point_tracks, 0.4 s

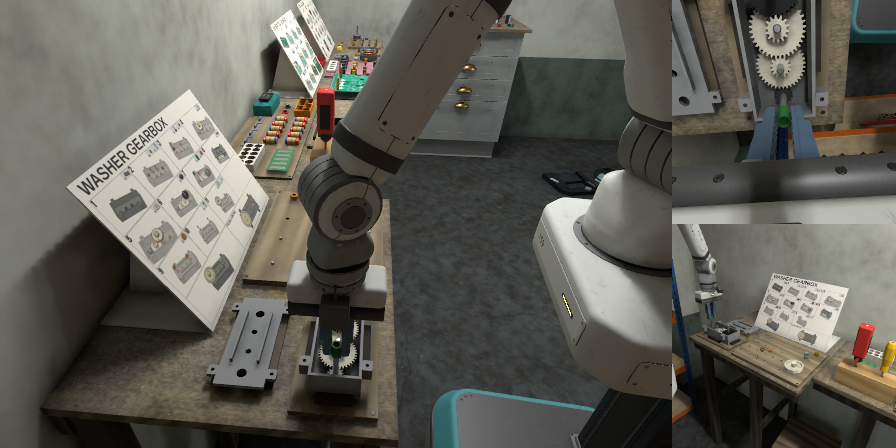R 1 156 538, -1 82 57, 100 6 -6, 13. Base. Camera 517, 1 -82 -57
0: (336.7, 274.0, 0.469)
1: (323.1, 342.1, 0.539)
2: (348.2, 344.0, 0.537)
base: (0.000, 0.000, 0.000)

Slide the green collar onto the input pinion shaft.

0: (336.1, 294.1, 0.487)
1: (324.5, 357.7, 0.557)
2: (345.6, 359.3, 0.555)
